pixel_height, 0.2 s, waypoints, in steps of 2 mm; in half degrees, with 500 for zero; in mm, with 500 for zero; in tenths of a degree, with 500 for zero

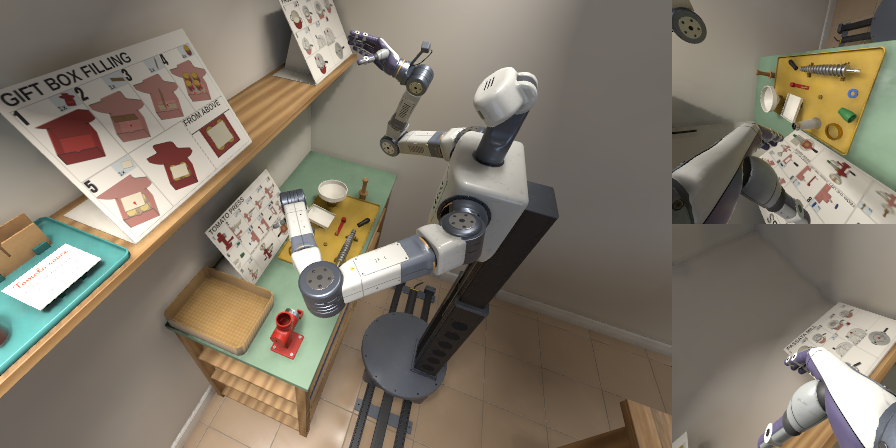R 83 303 1054, -97 -8 -24, -20 -37 91, 96, tips 15 -12 123, 21 106 124, 4 106 125, -13 107 122, -28 104 102. L -121 800 788, -55 80 21, -62 -22 -76, 96, tips 15 12 123, 21 -106 124, 4 -106 125, -13 -107 122, -28 -104 102. Base. Camera 1891, 5 72 70, 100 -6 0

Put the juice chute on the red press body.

R354054783495503494500 L287219546t500500500i500500500m500500500
